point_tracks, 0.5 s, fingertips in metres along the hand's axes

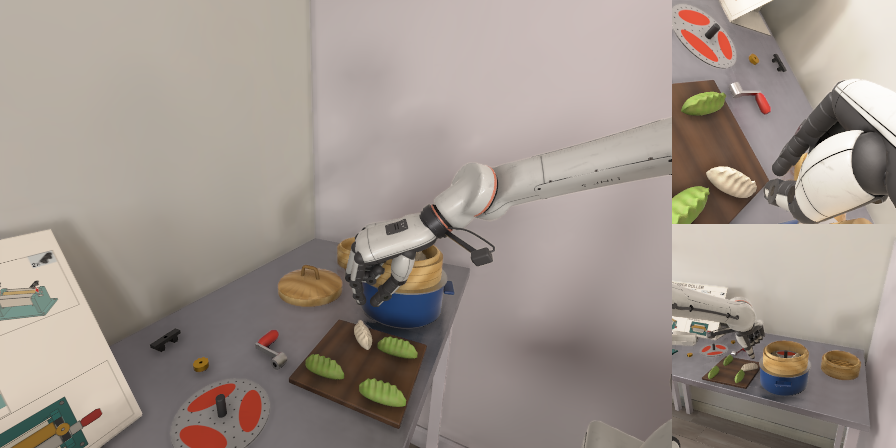R 68 150 631, -16 83 53, -99 -16 -5, 0, tips 22 52 177, 23 81 178, 8 62 105, -14 57 94, -30 55 85. Base. Camera 428, 0 -96 -29
0: (382.6, 250.2, 0.568)
1: (373.0, 297.3, 0.632)
2: (363.4, 295.8, 0.631)
3 thumb: (0.022, 0.052, 0.177)
4 index: (0.023, 0.081, 0.178)
5 middle: (0.008, 0.062, 0.105)
6 ring: (-0.014, 0.057, 0.094)
7 little: (-0.030, 0.055, 0.085)
base: (0.000, 0.000, 0.000)

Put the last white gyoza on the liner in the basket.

0: (382.2, 260.0, 0.570)
1: (372.6, 304.4, 0.637)
2: (363.1, 303.7, 0.634)
4 index: (0.022, 0.081, 0.178)
6 ring: (-0.015, 0.058, 0.094)
7 little: (-0.030, 0.055, 0.084)
